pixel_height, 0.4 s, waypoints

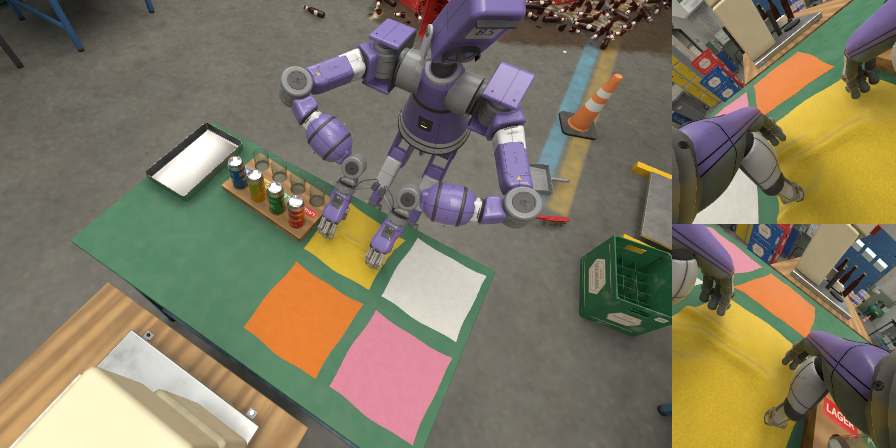R 68 1007 617, 2 100 2, -53 2 -84, 73, tips 15 3 124, 21 91 126, 4 91 125, -13 91 121. L 194 1004 526, 1 100 1, 54 -1 84, 73, tips 15 -3 125, 21 -91 126, 4 -91 126, -13 -91 122. Base. Camera 1035, 5 85 53, 100 -6 0

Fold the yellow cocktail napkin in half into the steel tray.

R336228016500500500499t500500500i500500500m500500500r500501500 L374253018500500500501t500500500i500500500m500501500r500499500 B500500500
